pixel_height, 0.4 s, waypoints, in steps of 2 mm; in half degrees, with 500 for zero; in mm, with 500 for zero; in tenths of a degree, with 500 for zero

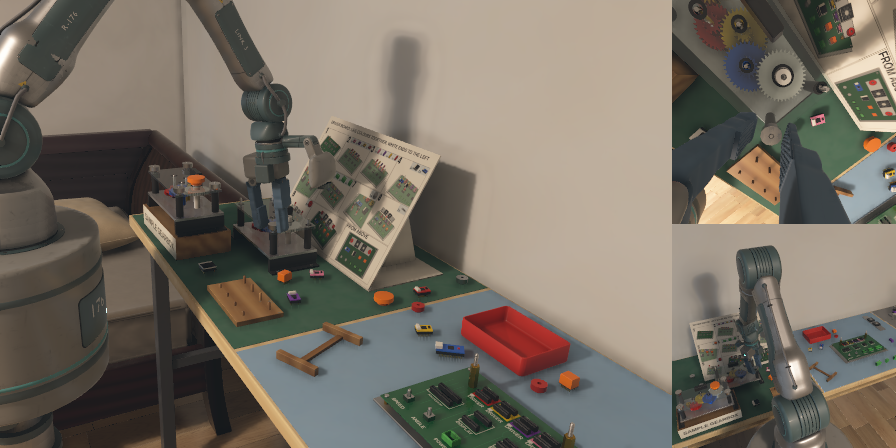R -92 461 1224, 13 99 -6, 88 -14 -45, 35. Base. Camera 1363, 2 35 94, 100 -5 0

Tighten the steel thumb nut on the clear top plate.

R280223451500414500496 B500500500
